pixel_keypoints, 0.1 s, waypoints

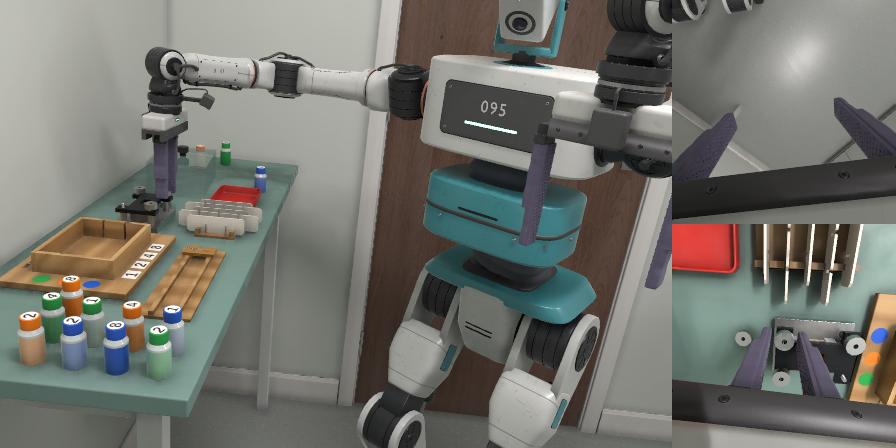R -359 -72 1262, -9 93 34, -13 33 -94, 33. L 276 32 653, -9 94 34, 74 29 -61, 128. Base. Camera 457, 9 -94 -34

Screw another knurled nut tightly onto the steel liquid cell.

R329364500330445488330450513 L776382501 B500500500
